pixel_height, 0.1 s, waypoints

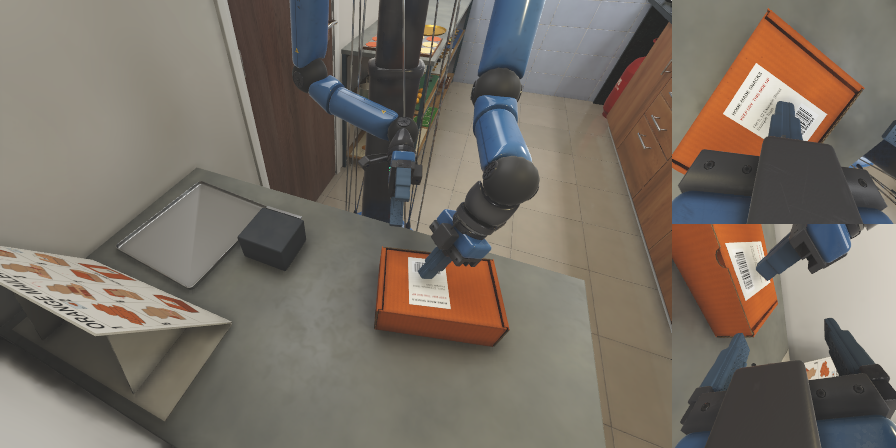R 126 458 471, -15 25 -96, -4 -97 -24, 94. L 171 505 344, -41 91 -12, -29 0 96, 0. Base. Camera 610, -1 73 68, 100 2 0

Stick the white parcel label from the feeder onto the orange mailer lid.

R398207152499500500500 L425262092500499500500 B500500500
